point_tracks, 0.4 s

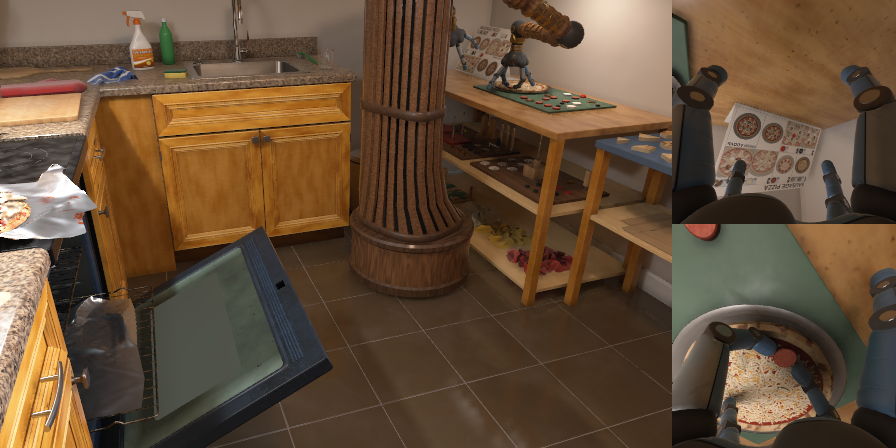R 888 -692 2684, 0 90 43, -37 -40 84, 36, tips 0 -28 163, 137 0 164, 0 28 163, -136 0 166. L 667 -925 2901, 36 53 77, -91 38 16, 195, tips 0 110 179, 110 0 179, 0 -110 179, -110 0 179. Base. Camera 1353, 0 -90 -43
0: (513.5, 62.2, 2.632)
1: (513.7, 87.7, 2.660)
2: (506.5, 85.6, 2.708)
3: (0.000, -0.028, 0.163)
4: (0.137, 0.000, 0.164)
5: (0.000, 0.028, 0.163)
6: (-0.136, 0.000, 0.166)
10: (452.4, 36.8, 2.809)
11: (438.0, 62.8, 2.918)
12: (475.2, 45.8, 2.884)
13: (0.000, 0.110, 0.179)
14: (0.110, 0.000, 0.179)
15: (0.000, -0.110, 0.179)
16: (-0.110, 0.000, 0.179)
base: (0.000, 0.000, 0.000)

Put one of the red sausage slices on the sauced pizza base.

0: (513.7, 61.9, 2.632)
1: (513.8, 87.4, 2.659)
2: (506.5, 85.4, 2.707)
6: (-0.139, 0.000, 0.163)
10: (452.5, 36.8, 2.809)
11: (438.0, 62.8, 2.918)
12: (475.2, 45.8, 2.885)
